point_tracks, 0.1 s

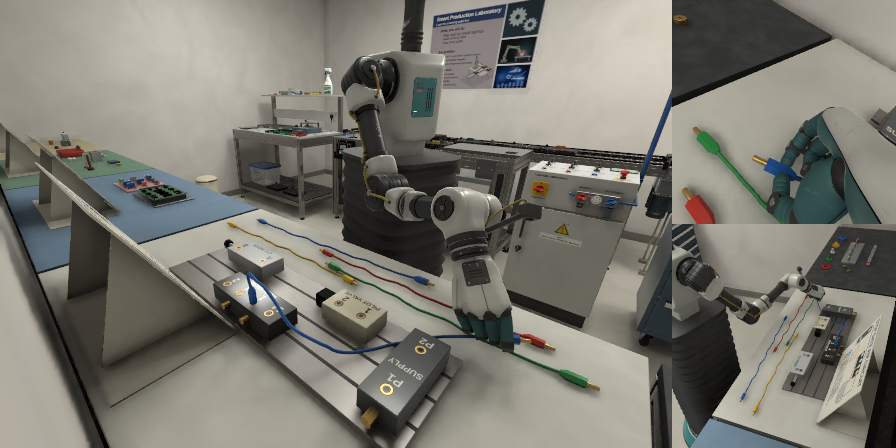R 261 184 480, 36 90 23, -29 35 -89, 1, tips 18 35 106, 18 57 108, 7 45 64, -10 41 58, -22 41 52. Base. Camera 385, 0 -92 -38
0: (485.2, 274.8, 0.452)
1: (502.8, 337.4, 0.489)
2: (505.4, 346.8, 0.470)
3: (0.018, 0.035, 0.106)
4: (0.018, 0.057, 0.108)
5: (0.007, 0.045, 0.064)
6: (-0.010, 0.041, 0.058)
7: (-0.022, 0.041, 0.052)
base: (0.000, 0.000, 0.000)

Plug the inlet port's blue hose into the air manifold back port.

0: (497.0, 255.6, 0.435)
1: (503.7, 326.2, 0.471)
2: (507.7, 334.3, 0.452)
3: (0.019, 0.051, 0.096)
4: (0.021, 0.041, 0.097)
5: (0.007, 0.046, 0.061)
6: (-0.010, 0.042, 0.056)
7: (-0.021, 0.042, 0.050)
